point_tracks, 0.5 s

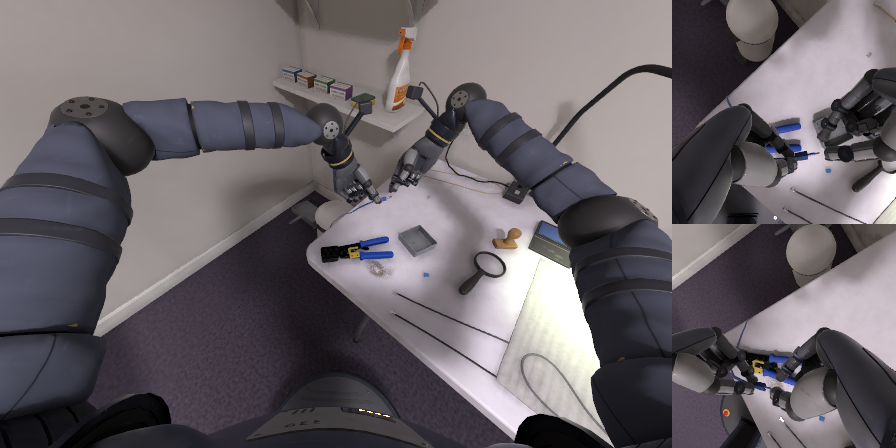R 146 -92 563, -50 87 1, -8 -6 100, 1, tips 15 34 123, 16 57 125, 6 44 73, -10 40 65, -21 39 59. L 97 -61 558, 69 71 17, 23 2 -97, 0, tips 17 -41 124, 18 -54 126, 6 -45 62, -10 -43 56, -22 -42 51. Base. Head 2 50. Camera 1322, 0 -65 -76
0: (417.1, 145.1, 0.562)
1: (394.5, 186.1, 0.553)
2: (391.7, 187.0, 0.574)
3: (0.015, 0.034, 0.123)
4: (0.016, 0.057, 0.125)
5: (0.006, 0.044, 0.073)
6: (-0.010, 0.040, 0.065)
7: (-0.021, 0.039, 0.059)
10: (341.3, 162.4, 0.537)
11: (375.7, 198.3, 0.548)
12: (372.6, 199.0, 0.568)
13: (0.017, -0.041, 0.124)
14: (0.018, -0.054, 0.126)
15: (0.006, -0.045, 0.062)
16: (-0.010, -0.043, 0.056)
17: (-0.022, -0.042, 0.051)
base: (0.000, 0.000, 0.000)
head: (0.041, 0.865)

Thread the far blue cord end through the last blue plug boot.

0: (413.5, 152.0, 0.562)
1: (390.9, 193.2, 0.552)
2: (388.1, 193.9, 0.574)
3: (0.015, 0.035, 0.124)
4: (0.015, 0.059, 0.125)
5: (0.006, 0.044, 0.074)
6: (-0.010, 0.040, 0.066)
10: (341.2, 162.4, 0.537)
11: (375.7, 198.3, 0.548)
12: (372.5, 199.0, 0.568)
13: (0.019, -0.050, 0.121)
14: (0.018, -0.043, 0.122)
15: (0.006, -0.046, 0.062)
16: (-0.010, -0.043, 0.055)
17: (-0.021, -0.042, 0.051)
